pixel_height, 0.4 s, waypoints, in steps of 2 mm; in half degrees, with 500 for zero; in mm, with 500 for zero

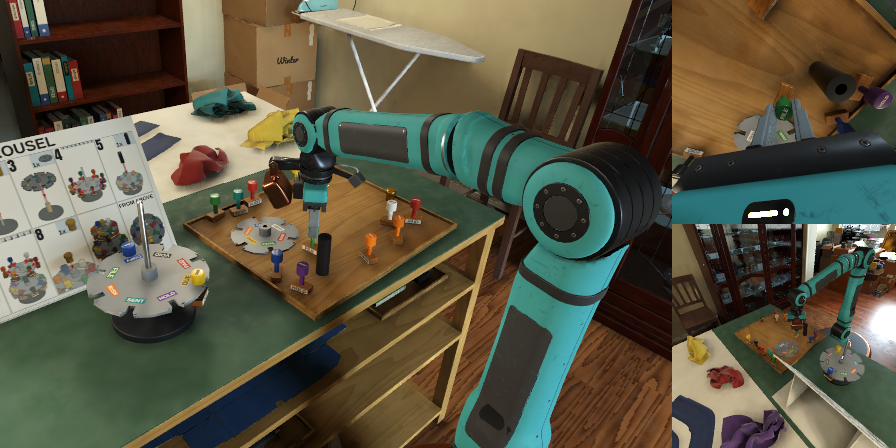R -2 627 983, 0 100 0, 0 0 -100, 22. Camera 1523, 4 53 85, 100 -7 0

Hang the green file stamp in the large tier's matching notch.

R242215480500540500478
